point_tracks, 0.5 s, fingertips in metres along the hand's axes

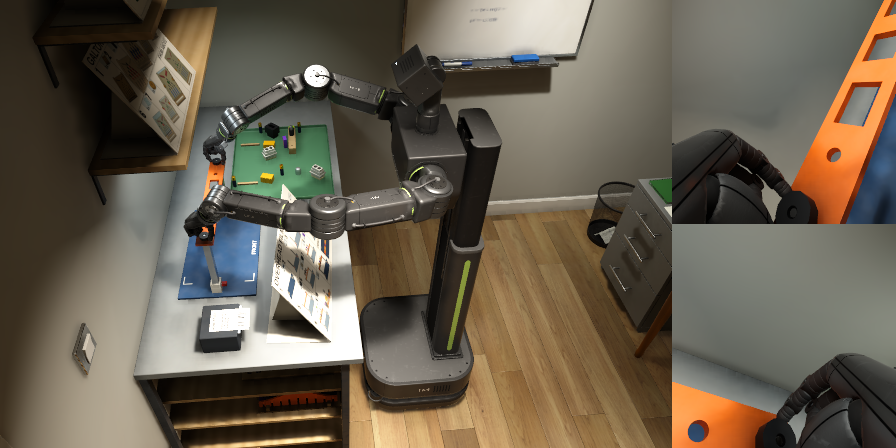R -406 -214 1866, 2 72 70, -93 -24 28, 21, tips 12 15 104, 13 61 105, 6 37 56, -8 34 50, -18 33 45. L -386 35 1607, 3 73 69, 90 27 -33, 20, tips 14 -17 104, 14 -62 105, 5 -37 55, -8 -34 50, -18 -34 45. Base. Camera 1386, -2 -72 -69
0: (208.8, 130.2, 1.782)
1: (220.5, 161.1, 1.860)
2: (209.9, 158.5, 1.871)
3 thumb: (0.012, 0.015, 0.104)
4 index: (0.013, 0.061, 0.105)
5 middle: (0.006, 0.037, 0.056)
6 ring: (-0.008, 0.034, 0.050)
7 little: (-0.018, 0.033, 0.045)
10: (194.2, 204.0, 1.524)
11: (208.2, 236.8, 1.600)
12: (197.0, 233.0, 1.613)
13 thumb: (0.014, -0.017, 0.104)
14 index: (0.014, -0.062, 0.105)
15 middle: (0.005, -0.037, 0.055)
16 ring: (-0.008, -0.034, 0.050)
17 little: (-0.018, -0.034, 0.045)
base: (0.000, 0.000, 0.000)

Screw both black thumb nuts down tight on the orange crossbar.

0: (208.7, 129.8, 1.783)
1: (220.4, 156.6, 1.877)
2: (209.9, 162.0, 1.857)
4 index: (0.013, 0.063, 0.105)
5 middle: (0.005, 0.036, 0.062)
6 ring: (-0.008, 0.034, 0.055)
7 little: (-0.017, 0.032, 0.048)
10: (194.5, 203.6, 1.526)
11: (209.1, 230.9, 1.618)
12: (196.5, 237.5, 1.600)
13 thumb: (0.013, -0.015, 0.104)
14 index: (0.013, -0.064, 0.105)
15 middle: (0.005, -0.036, 0.062)
16 ring: (-0.009, -0.034, 0.053)
17 little: (-0.018, -0.034, 0.048)
